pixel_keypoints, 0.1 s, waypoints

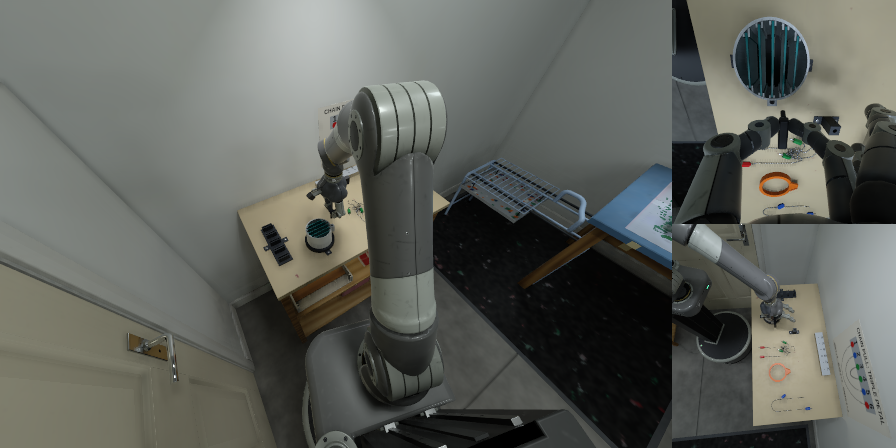R -14 -53 886, -3 58 81, -53 -70 48, 8, tips 0 -17 175, 30 110 168, 0 14 178, -30 109 168. Camera 777, 0 -64 -77

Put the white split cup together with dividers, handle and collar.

R496454497496488499495484493t500515494i500500500m500478490r500499501
